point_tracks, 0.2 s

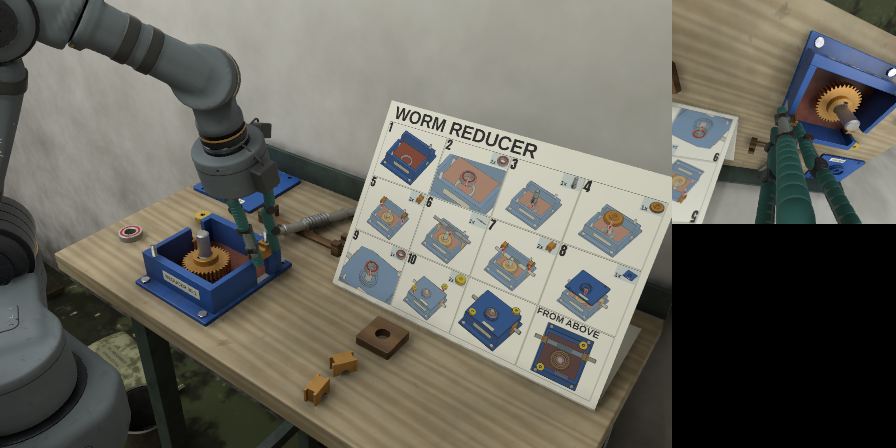R -117 37 976, 15 73 66, -91 36 -19, 29. Camera 629, -1 -84 -54
0: (240.2, 186.8, 0.896)
1: (274.1, 241.1, 0.980)
2: (244.7, 252.6, 0.971)

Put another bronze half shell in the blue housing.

0: (240.9, 194.2, 0.903)
1: (271.4, 248.8, 0.986)
2: (248.6, 257.7, 0.979)
